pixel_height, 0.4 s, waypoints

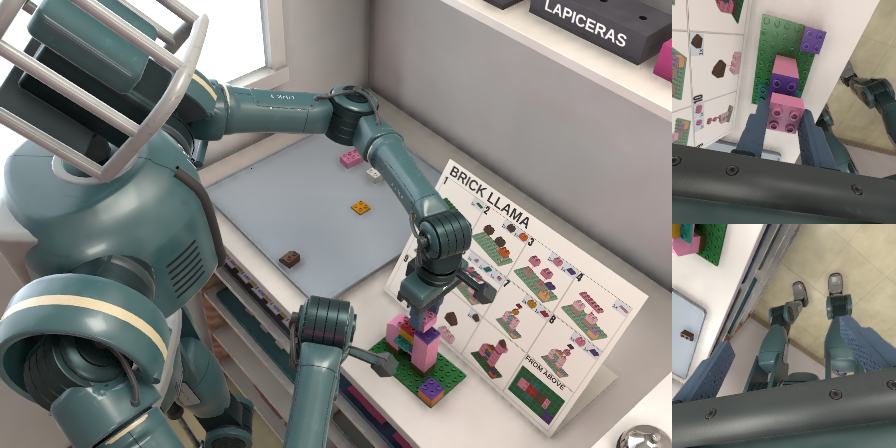R -29 905 585, -6 96 26, -8 26 -96, 110. L 140 960 739, -6 100 7, -74 0 -67, 30. Base. Camera 1120, -1 71 71, 100 1 0

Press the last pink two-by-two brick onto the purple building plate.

R320375214 L428320148500499499470 B500500500
